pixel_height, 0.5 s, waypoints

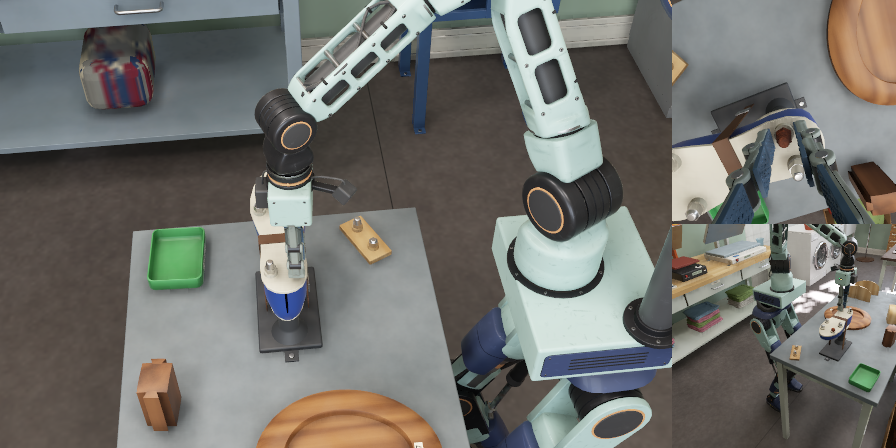R -79 1046 903, 0 100 0, 0 0 -100, 25. Base. Camera 1267, -1 73 68, 100 2 0

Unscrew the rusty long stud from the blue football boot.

R296257222500627500500 B500500500
